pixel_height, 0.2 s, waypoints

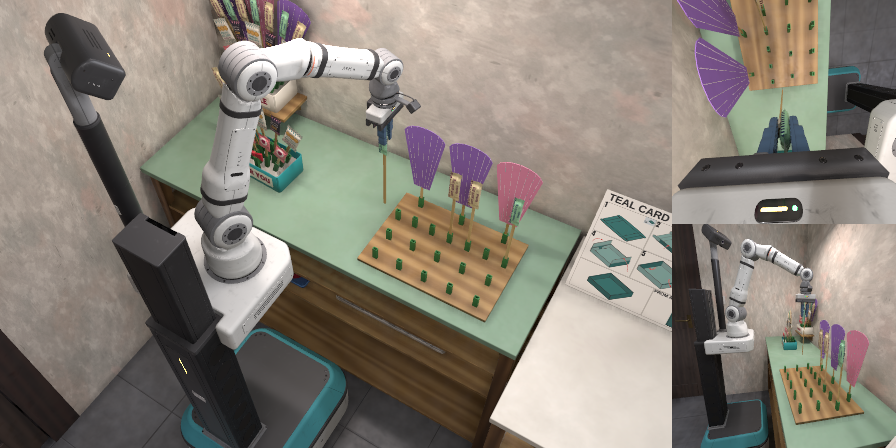R 66 1194 1245, 1 100 -3, -56 -2 -83, 16. Base. Camera 1566, -4 78 63, 100 5 0

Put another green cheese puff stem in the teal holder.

R367127376504498501493 B500500500
